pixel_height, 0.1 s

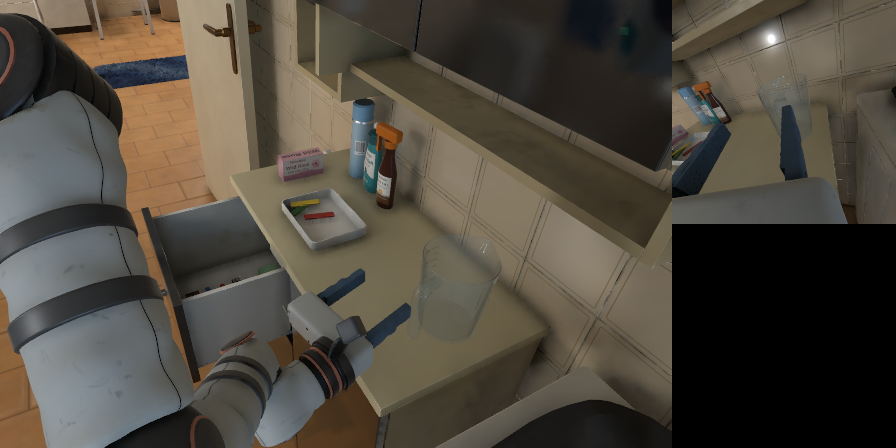R 100 479 436, 75 -8 66, 66 -1 -75, 78. Camera 862, 2 60 80, 100 -3 0

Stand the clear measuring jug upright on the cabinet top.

R406319375503499498500
